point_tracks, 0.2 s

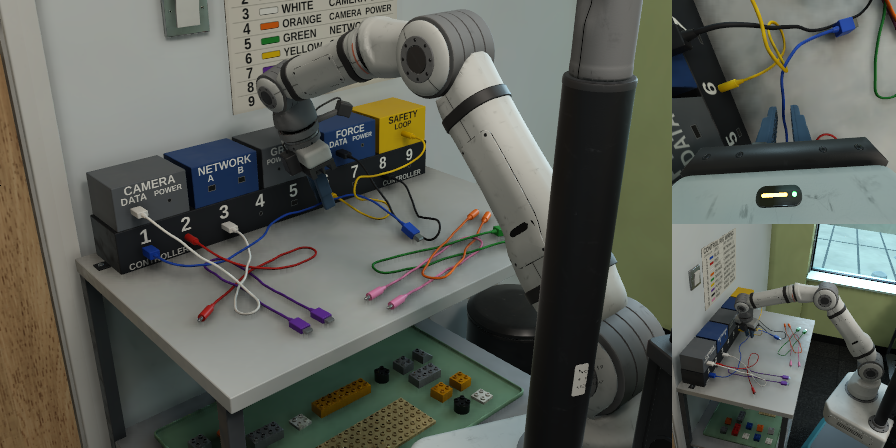R -20 -45 1334, 30 80 51, 43 37 -82, 18. Camera 574, -2 -91 -42
0: (302.3, 140.1, 1.273)
1: (319.4, 194.3, 1.350)
2: (328.2, 201.6, 1.319)

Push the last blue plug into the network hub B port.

0: (302.5, 143.2, 1.275)
1: (319.5, 197.2, 1.352)
2: (328.3, 204.5, 1.321)
